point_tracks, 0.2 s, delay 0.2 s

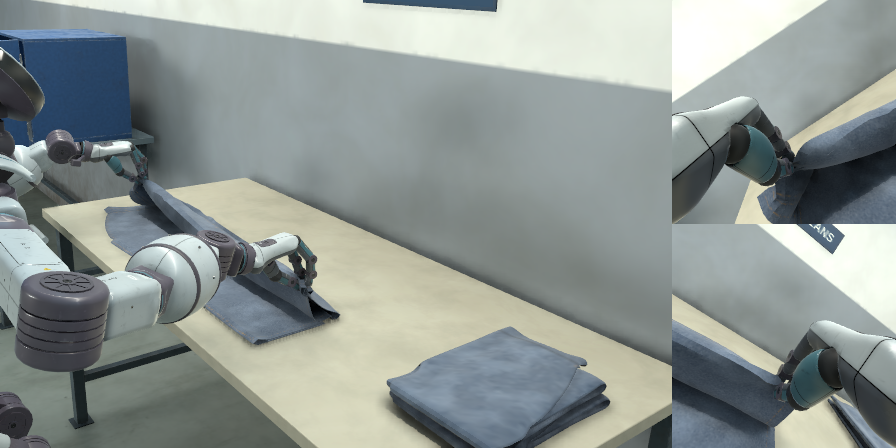R -78 121 1597, 46 66 60, 66 -70 26, 0, tips 22 45 154, 30 65 156, 6 63 154. L -612 -148 2270, 50 69 53, -72 67 -18, 0, tips 21 -46 154, 31 -63 155, 6 -62 154. Base. Camera 733, 3 -95 -32
0: (271.6, 243.0, 1.526)
1: (296.6, 281.2, 1.594)
2: (302.7, 274.6, 1.600)
3: (0.022, 0.045, 0.154)
4: (0.030, 0.065, 0.156)
5: (0.006, 0.063, 0.154)
10: (114.4, 147.4, 2.206)
11: (137.1, 177.9, 2.268)
12: (142.1, 173.8, 2.272)
13: (0.021, -0.046, 0.154)
14: (0.031, -0.063, 0.155)
15: (0.006, -0.062, 0.154)
base: (0.000, 0.000, 0.000)

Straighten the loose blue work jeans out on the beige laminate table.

0: (249.1, 264.0, 1.505)
1: (277.7, 299.4, 1.576)
2: (283.6, 292.4, 1.581)
3: (0.026, 0.081, 0.138)
4: (0.028, 0.038, 0.143)
5: (0.007, 0.054, 0.149)
10: (102.6, 162.8, 2.199)
11: (127.3, 191.9, 2.261)
12: (132.1, 187.5, 2.264)
13: (0.026, -0.081, 0.138)
14: (0.029, -0.039, 0.144)
15: (0.007, -0.053, 0.149)
